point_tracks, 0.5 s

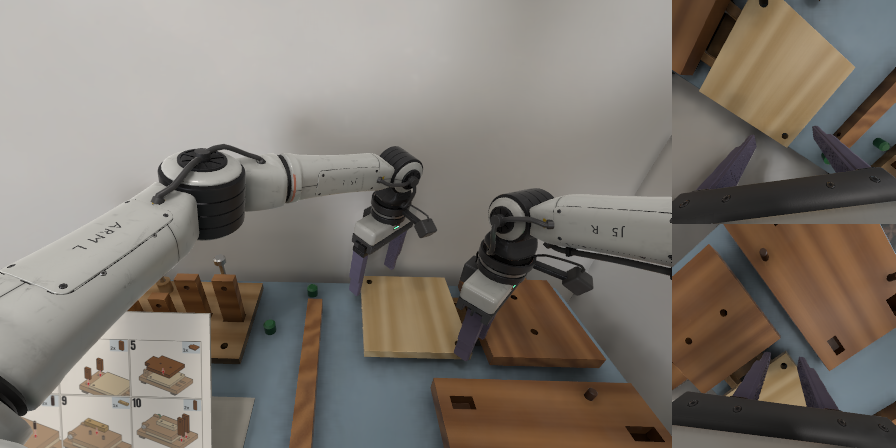R 235 202 535, 0 83 56, -73 39 -57, 50. L 81 110 668, -8 77 63, -73 39 -57, 104. Base. Camera 533, 0 -83 -56
0: (490.1, 290.9, 0.468)
1: (479.6, 327.8, 0.555)
2: (460.4, 352.0, 0.515)
10: (382.4, 232.2, 0.593)
11: (352.6, 288.3, 0.633)
12: (390.2, 260.9, 0.703)
base: (0.000, 0.000, 0.000)

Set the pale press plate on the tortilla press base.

0: (486.2, 299.9, 0.478)
1: (476.7, 334.8, 0.565)
2: (457.3, 358.9, 0.525)
10: (381.5, 240.4, 0.602)
11: (352.4, 295.3, 0.642)
12: (389.5, 267.4, 0.713)
